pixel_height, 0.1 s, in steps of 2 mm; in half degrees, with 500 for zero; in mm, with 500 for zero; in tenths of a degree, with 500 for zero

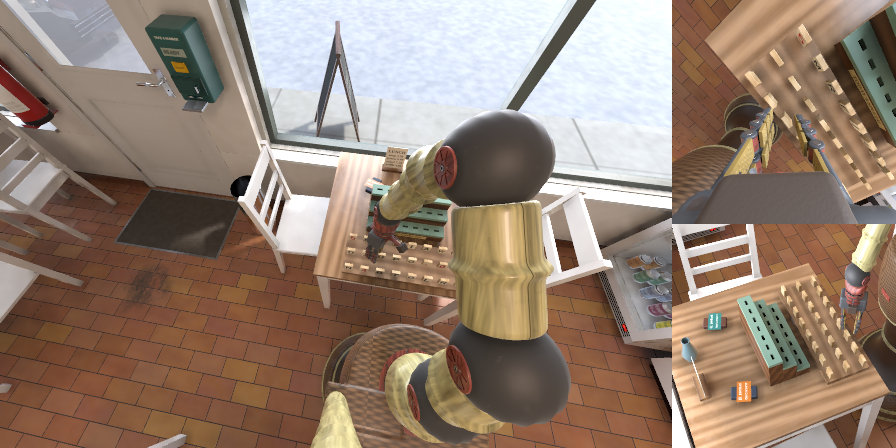R 148 853 374, 0 100 -1, 70 1 71, 34. Base. Camera 1757, 0 86 51, 100 0 0

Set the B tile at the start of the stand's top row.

R378258438501480500492 B500500500
